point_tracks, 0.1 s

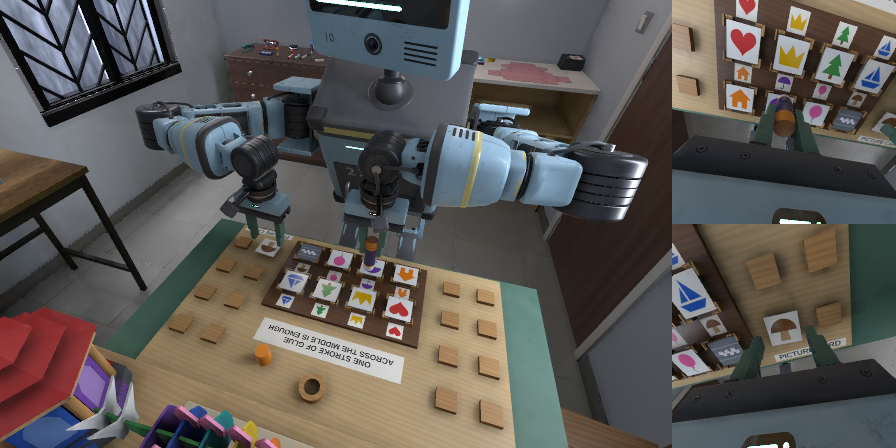R -162 30 774, -2 77 64, -93 -25 27, 58. L 73 50 675, -3 77 64, -95 -21 21, 24. Base. Camera 1434, 2 -77 -64
0: (259.9, 193.6, 0.697)
1: (281.2, 239.8, 0.764)
2: (252.2, 231.3, 0.785)
10: (376.6, 199.5, 0.598)
11: (360.0, 244.7, 0.679)
12: (380.7, 249.5, 0.670)
base: (0.000, 0.000, 0.000)

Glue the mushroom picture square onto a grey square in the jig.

0: (259.8, 193.4, 0.697)
1: (281.1, 239.6, 0.764)
2: (252.1, 231.2, 0.785)
10: (401.1, 206.2, 0.580)
11: (383.4, 252.4, 0.661)
12: (400.9, 256.4, 0.653)
